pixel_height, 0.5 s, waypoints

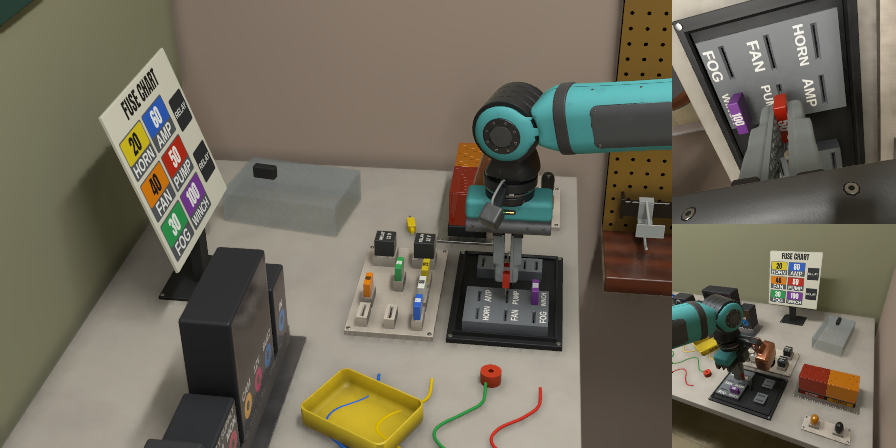R 198 796 1204, 0 100 0, -98 0 19, 8. Base. Camera 864, -2 51 86, 100 4 0

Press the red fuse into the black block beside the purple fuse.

R507276058500500500492
